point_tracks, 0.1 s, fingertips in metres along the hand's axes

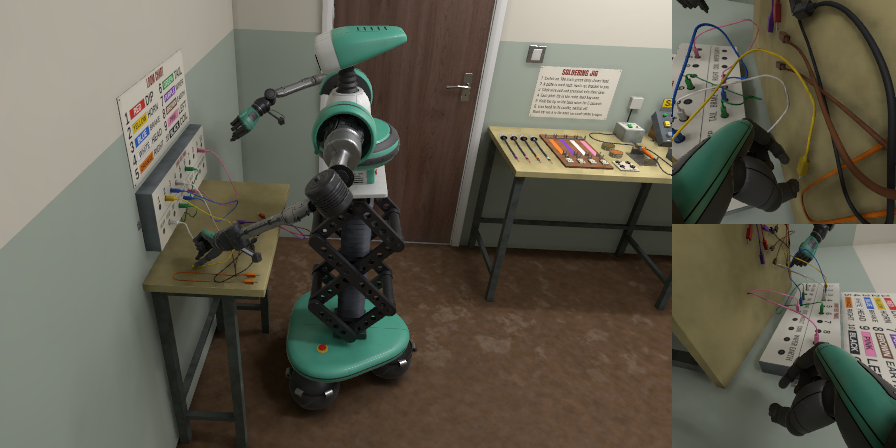R -414 -352 2054, -77 53 35, -3 51 -86, 11, tips 15 29 124, 15 65 125, 6 44 74, -10 40 66, -22 39 60. L -428 112 1573, -73 63 26, 16 52 -84, 11, tips 15 -29 125, 15 -65 125, 6 -44 74, -10 -41 66, -21 -39 59. Base. Camera 1768, 4 -85 -52
0: (254.2, 118.6, 2.013)
1: (233.7, 135.0, 2.068)
2: (232.2, 137.7, 2.041)
3 thumb: (0.015, 0.029, 0.124)
4 index: (0.015, 0.065, 0.125)
5 middle: (0.006, 0.044, 0.074)
6 ring: (-0.010, 0.040, 0.066)
7 little: (-0.022, 0.039, 0.060)
10: (223.4, 235.0, 1.542)
11: (197.0, 262.1, 1.560)
12: (197.7, 256.3, 1.585)
13 thumb: (0.015, -0.029, 0.125)
14 index: (0.015, -0.065, 0.125)
15 middle: (0.006, -0.044, 0.074)
16 ring: (-0.010, -0.041, 0.066)
17 little: (-0.021, -0.039, 0.059)
base: (0.000, 0.000, 0.000)

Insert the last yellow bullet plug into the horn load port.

0: (254.2, 118.6, 2.013)
1: (233.7, 135.0, 2.067)
2: (232.1, 137.7, 2.041)
4 index: (0.015, 0.064, 0.126)
5 middle: (0.006, 0.043, 0.073)
7 little: (-0.021, 0.039, 0.060)
10: (223.6, 235.1, 1.542)
11: (197.0, 261.9, 1.560)
12: (197.7, 256.2, 1.585)
16 ring: (-0.010, -0.041, 0.065)
